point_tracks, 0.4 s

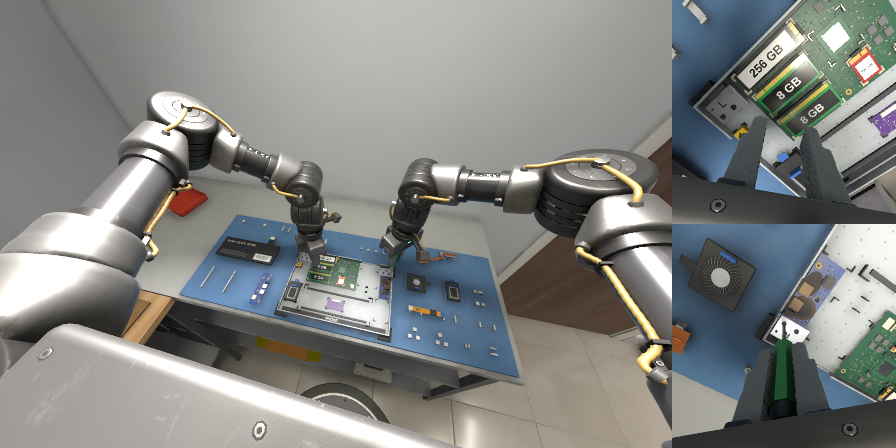R 177 105 677, 0 67 74, -85 39 -36, 16. L -68 106 705, 0 67 74, 37 69 -62, 30. Base. Head 14 48. Camera 694, 0 -67 -74
0: (402.4, 232.2, 0.588)
1: (398.0, 255.0, 0.683)
2: (389.1, 260.3, 0.671)
10: (310.1, 232.1, 0.617)
11: (315.9, 262.9, 0.690)
12: (310.9, 250.5, 0.721)
base: (0.000, 0.000, 0.000)
head: (0.243, 0.836)

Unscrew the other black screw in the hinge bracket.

0: (401.7, 233.3, 0.592)
1: (395.4, 256.9, 0.684)
2: (390.4, 259.9, 0.677)
head: (0.241, 0.836)
